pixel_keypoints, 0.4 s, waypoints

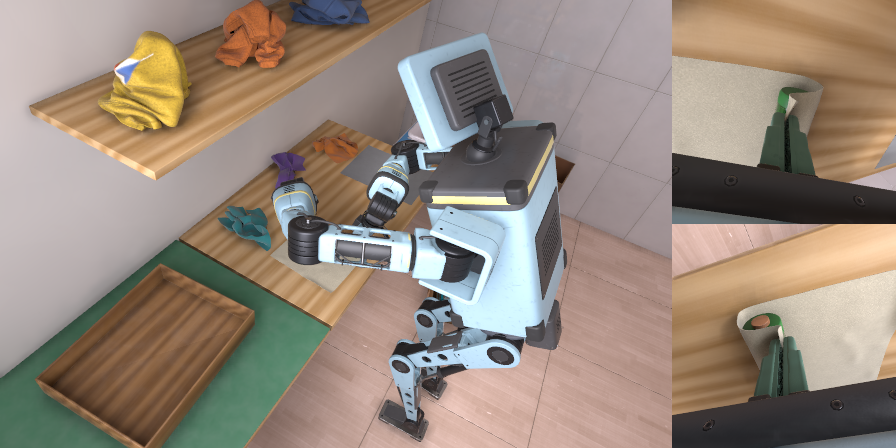R 66 70 1488, -32 58 75, -56 52 -65, 2. L -94 -6 1552, 14 44 89, 56 -77 30, 2. Base. Camera 1149, 10 -71 -69

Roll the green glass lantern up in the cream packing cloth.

R532501499520530499517534503 L464472501474491502468503501 B500500500
